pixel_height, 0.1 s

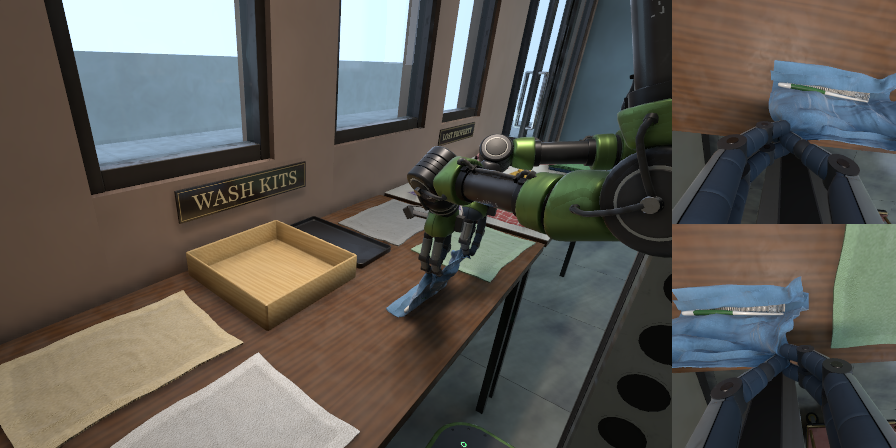R 340 416 812, 1 100 0, 63 0 77, 0, tips 0 -5 145, 12 4 147, -12 4 147. L 226 404 688, 0 100 0, 64 0 77, 0, tips 0 4 143, 12 -2 145, -12 2 144. Base. Camera 546, 2 41 91, 100 -4 0

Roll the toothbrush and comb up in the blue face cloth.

R471252123500500501500t500529481i500478487m500477487 L437272136t500476485i500520488m500517489 B500500500
